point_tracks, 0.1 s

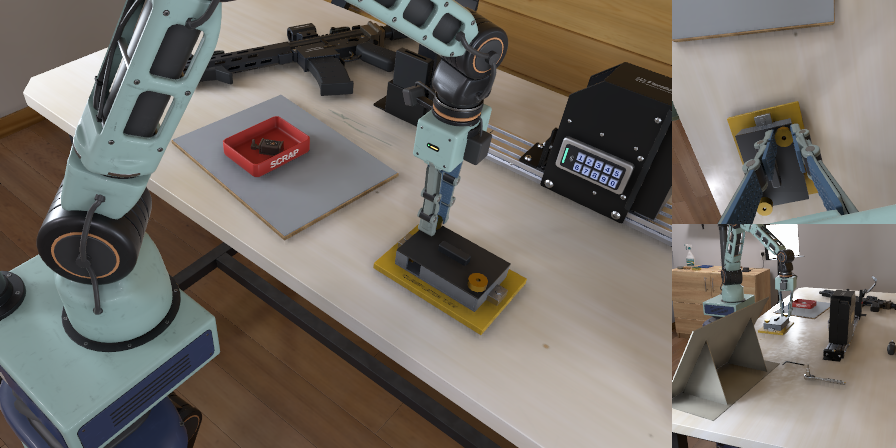R 149 -13 945, -4 73 68, 63 -51 59, 24. Base. Camera 697, 4 -73 -68
0: (447.3, 149.8, 0.863)
1: (426.2, 221.6, 0.932)
2: (441.7, 206.9, 0.958)
base: (0.000, 0.000, 0.000)

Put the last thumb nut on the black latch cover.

0: (447.8, 150.3, 0.864)
1: (428.8, 216.5, 0.942)
2: (440.5, 213.2, 0.949)
